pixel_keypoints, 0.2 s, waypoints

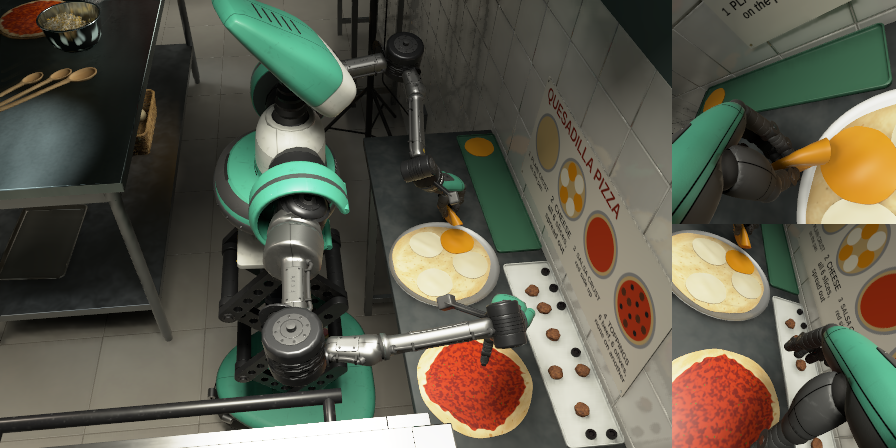R 300 210 1149, 2 67 74, 43 -68 60, 96, tips 15 -12 123, 21 106 124, 4 106 125, -13 107 122, -28 104 102. L 285 -32 1533, 3 67 74, -81 45 -37, 4, tips 15 -37 125, 22 -56 126, 4 -56 125, -10 -40 64, -22 -39 58. Base. Camera 1162, -1 -68 -73

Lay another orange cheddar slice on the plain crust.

R667609500t500500500i500500500m500500500r500500500l500500500 L605448479597502482603498480t500499500i500501500m500500500r500499500l500500500
